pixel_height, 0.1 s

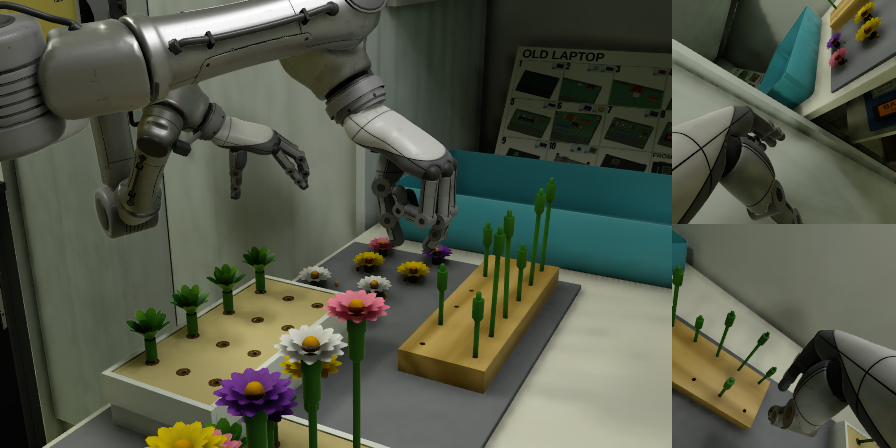R 82 291 764, -1 100 0, 87 1 -50, 11, tips 15 31 134, 17 68 135, 6 47 79, -11 43 71. L -123 387 1269, 18 92 34, -98 21 -4, 104, tips 9 10 133, 25 -112 135, 6 -113 135, -11 -113 131. Base. Camera 459, 0 34 94, 100 1 0

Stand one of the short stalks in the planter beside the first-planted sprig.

R454253156500500499501t500500500i500501500m500500501r500500501 L268187072 B500500500
